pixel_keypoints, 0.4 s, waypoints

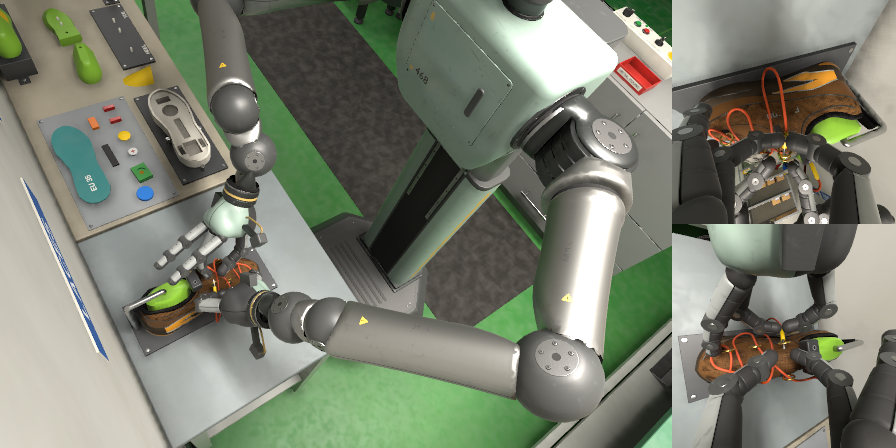R -221 84 861, -36 86 36, -64 6 -77, 13, tips 0 -16 145, 23 102 129, 0 15 147, -23 102 129. L -224 131 871, -69 -4 72, -72 13 -68, 0, tips 0 11 130, 23 -85 142, 0 -7 131, -23 -84 142. Base. Camera 1779, 20 -47 -86

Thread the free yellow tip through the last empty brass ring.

R397490499387570504369575499t500500500i500499500m500500500r500499500 L418624510374597499383594500t500496497i500500500m500505497r500499500 B500500500
